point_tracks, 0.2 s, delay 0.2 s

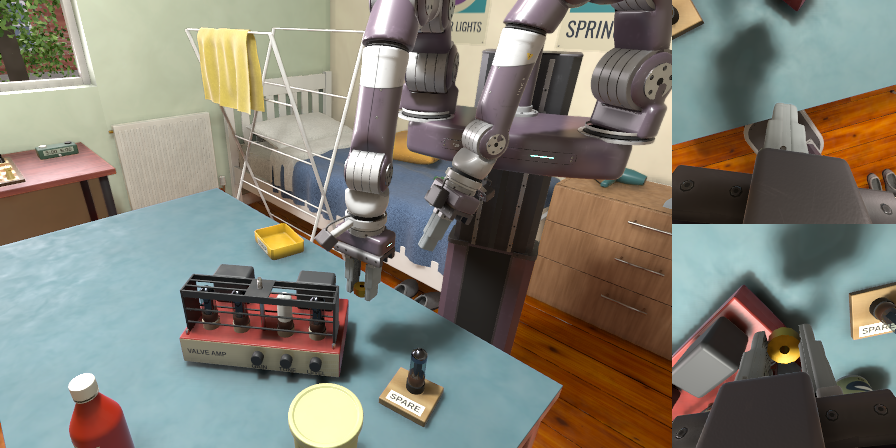R 47 116 743, -2 89 45, 79 29 -54, 30. L 183 38 813, -39 86 33, -31 -46 83, 0. Base. Camera 573, 1 -89 -45
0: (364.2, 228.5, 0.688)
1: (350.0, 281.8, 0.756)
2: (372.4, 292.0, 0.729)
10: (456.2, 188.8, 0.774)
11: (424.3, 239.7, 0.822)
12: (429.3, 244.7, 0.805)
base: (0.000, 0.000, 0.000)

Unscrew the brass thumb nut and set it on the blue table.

0: (391.1, 266.3, 0.732)
1: (378.4, 316.0, 0.794)
2: (394.7, 322.2, 0.778)
10: (459.2, 188.7, 0.775)
11: (428.0, 239.7, 0.824)
12: (433.2, 244.8, 0.807)
base: (0.000, 0.000, 0.001)
